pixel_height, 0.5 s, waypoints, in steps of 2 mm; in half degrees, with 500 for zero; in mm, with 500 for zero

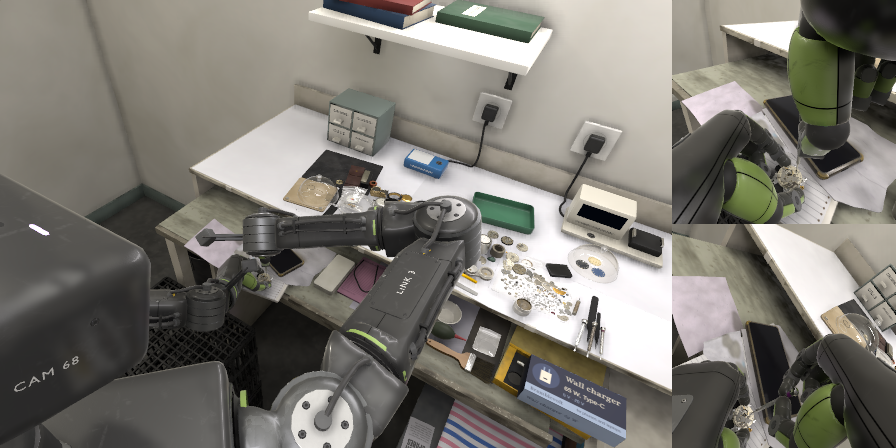R -105 651 608, 2 99 10, -7 -10 99, 0, tips 18 38 106, 19 52 108, 7 45 63, -11 43 56, -22 42 51. L -117 709 597, 56 72 41, 50 10 -86, 13, tips 16 -27 124, 15 -65 125, 7 -43 70, -10 -41 62, -21 -39 57. Camera 1544, 5 67 74, 100 -7 0

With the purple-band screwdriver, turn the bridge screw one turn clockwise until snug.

R267256446499516499500t500505498i501495497r500500500l500500500 L261277417500500500487t499497499i500504499m500500500r500500500l500500500
